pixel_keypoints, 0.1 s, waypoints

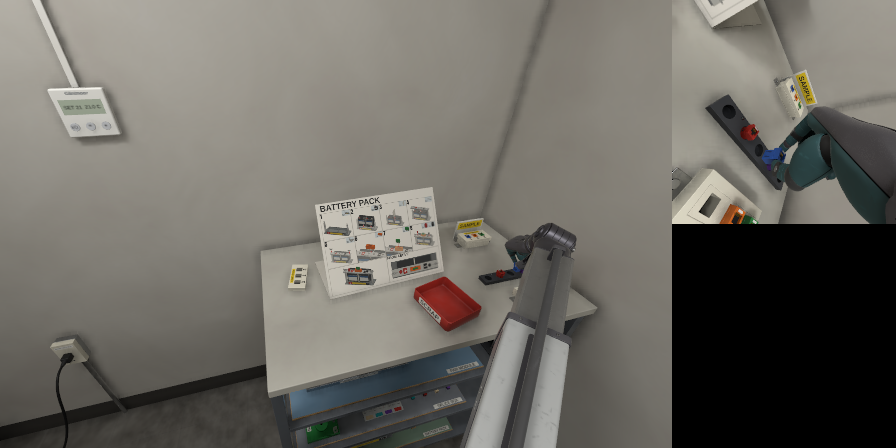R 599 129 921, 44 69 57, -26 -51 82, 0, tips 15 35 122, 16 64 122, 7 32 75, -8 29 69, -17 30 59. Base. Camera 679, 0 -84 -54

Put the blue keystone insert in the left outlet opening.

R688535439694577438686568449t502518493i503481494m500499496r500500497l501500499 B500500500
